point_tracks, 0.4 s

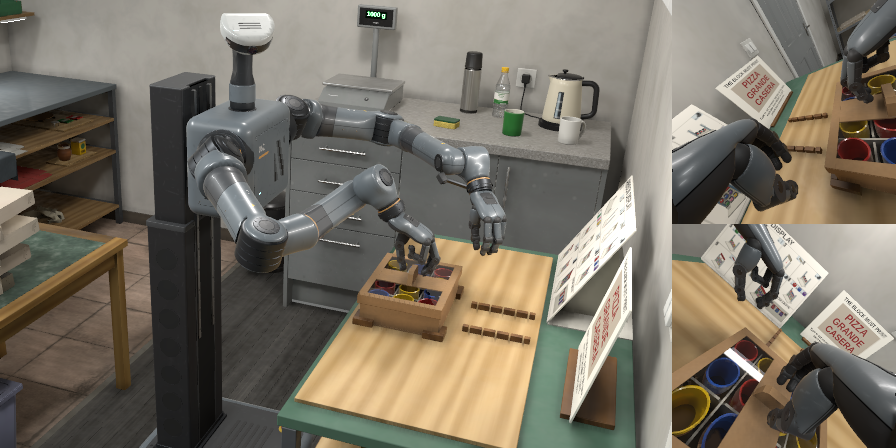R 184 99 1812, -4 94 35, 96 14 -25, 35, tips 17 20 124, 26 71 125, 6 72 124, -13 41 61. L 357 56 1911, -7 96 26, -40 -27 88, 24, tips 16 -27 123, 25 -68 124, 6 -67 124, -13 -41 67. Base. Camera 878, 5 -93 -37
0: (418.2, 217.0, 1.770)
1: (402.4, 263.7, 1.819)
2: (425.6, 267.3, 1.805)
3: (0.017, 0.020, 0.124)
4: (0.026, 0.071, 0.125)
5: (0.006, 0.072, 0.124)
6: (-0.013, 0.041, 0.061)
10: (486.3, 198.5, 1.879)
11: (475.4, 243.3, 1.930)
12: (485.6, 248.6, 1.892)
13: (0.016, -0.027, 0.123)
14: (0.025, -0.068, 0.124)
15: (0.006, -0.067, 0.124)
16: (-0.013, -0.041, 0.067)
base: (0.000, 0.000, 0.000)

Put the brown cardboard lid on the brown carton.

0: (410.0, 194.7, 1.704)
1: (392.7, 243.5, 1.753)
2: (419.2, 247.5, 1.738)
3: (0.017, 0.018, 0.123)
4: (0.026, 0.075, 0.125)
5: (0.006, 0.075, 0.124)
6: (-0.013, 0.040, 0.066)
10: (486.1, 198.5, 1.879)
11: (475.3, 243.3, 1.931)
12: (485.4, 248.6, 1.892)
13: (0.016, -0.026, 0.123)
16: (-0.013, -0.041, 0.066)
